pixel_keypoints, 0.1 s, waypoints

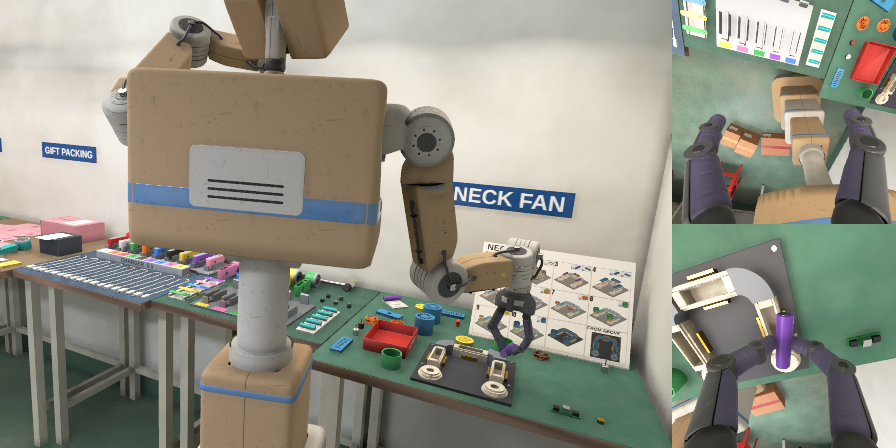R 418 299 1105, -6 98 19, 75 17 -63, 12, tips 0 -15 145, 0 14 145. L -184 -143 1248, -7 98 18, 99 9 -14, 126, tips 0 75 146, 0 -74 147. Base. Camera 558, 7 -98 -18

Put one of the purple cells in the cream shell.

R668630512658698505666701516t500515493i500479490 L434354500458424500407418500 B500500500
